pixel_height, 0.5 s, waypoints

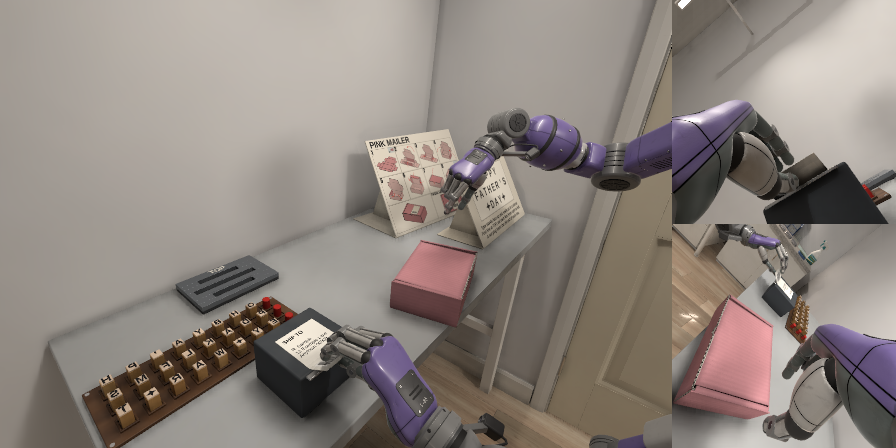R 284 287 778, -24 96 13, -72 -9 -68, 32, tips 15 14 124, 15 79 125, 6 44 74, -10 40 66. L 13 352 374, -69 35 64, 25 94 -24, 11, tips 15 -34 125, 21 -60 125, 4 -60 125, -12 -58 122. Base. Camera 449, 0 39 92, 100 -1 0

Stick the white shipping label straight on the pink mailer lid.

R454206162t500500500i500499500m500500500r500501500 L343348105500500500489t500494500i500508500m500508500r500507500 B500500500
